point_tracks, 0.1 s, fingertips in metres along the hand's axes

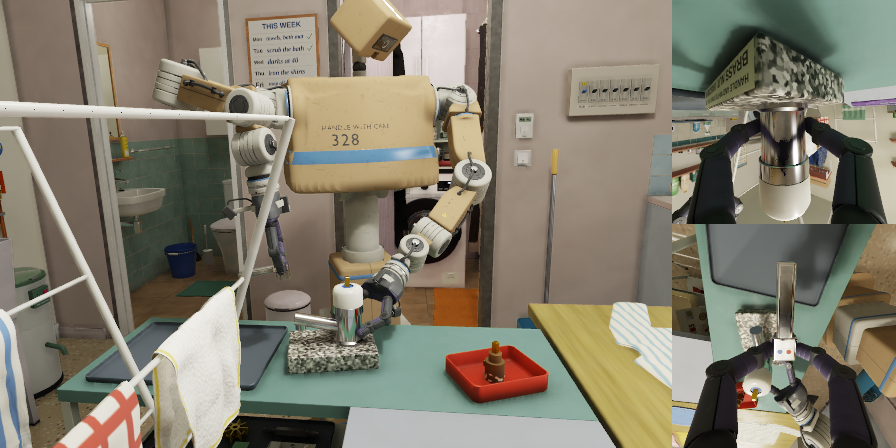R -109 81 927, 19 96 22, -3 -21 98, 21, tips 0 -19 145, 0 19 146. L 29 202 909, -60 57 -56, 74 12 -66, 44, tips 0 29 145, 0 -31 146. Base. Camera 448, -3 -98 -21
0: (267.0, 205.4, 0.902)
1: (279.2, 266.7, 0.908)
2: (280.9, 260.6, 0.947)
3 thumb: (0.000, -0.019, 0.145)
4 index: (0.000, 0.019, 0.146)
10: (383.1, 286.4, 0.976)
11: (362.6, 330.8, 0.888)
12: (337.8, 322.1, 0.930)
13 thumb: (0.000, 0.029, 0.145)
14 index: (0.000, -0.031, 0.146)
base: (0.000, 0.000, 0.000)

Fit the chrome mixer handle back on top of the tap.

0: (294.7, 194.0, 0.882)
1: (301.7, 256.5, 0.895)
2: (302.3, 252.9, 0.920)
3 thumb: (0.000, 0.012, 0.129)
4 index: (0.000, -0.023, 0.120)
10: (384.2, 287.6, 0.977)
11: (361.1, 331.5, 0.893)
12: (342.1, 324.8, 0.926)
13 thumb: (0.000, -0.003, 0.132)
14 index: (0.000, 0.015, 0.124)
